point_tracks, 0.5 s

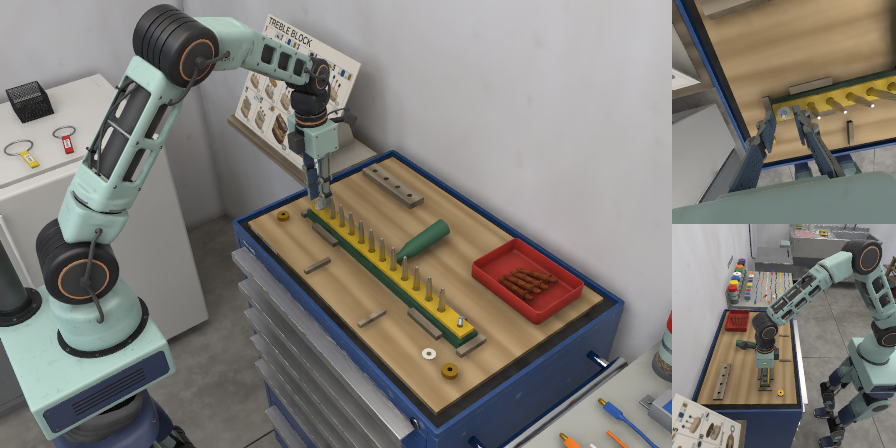R -36 -64 1402, 7 77 63, 58 48 -65, 31. Base. Camera 905, -6 -78 -63
0: (313.3, 145.5, 1.327)
1: (311.4, 187.7, 1.419)
2: (325.0, 198.6, 1.386)
base: (0.000, 0.000, 0.000)

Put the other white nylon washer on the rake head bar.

0: (325.3, 133.9, 1.241)
1: (321.7, 179.5, 1.334)
2: (337.6, 191.7, 1.298)
